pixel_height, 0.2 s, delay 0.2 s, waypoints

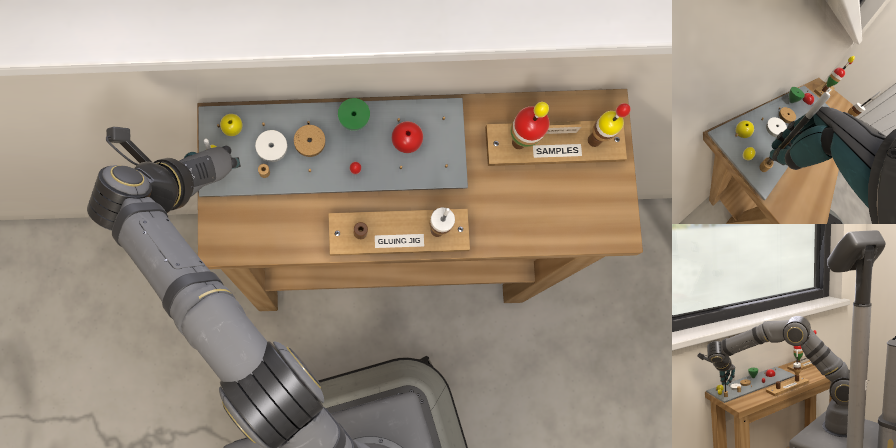R -178 1245 329, -7 96 27, 96 0 27, 0, tips 13 32 104, 18 44 105, 3 44 105. Camera 1318, -1 98 19, 100 1 0

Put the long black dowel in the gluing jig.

R211159079501501501500t500502500i500500500m500499500
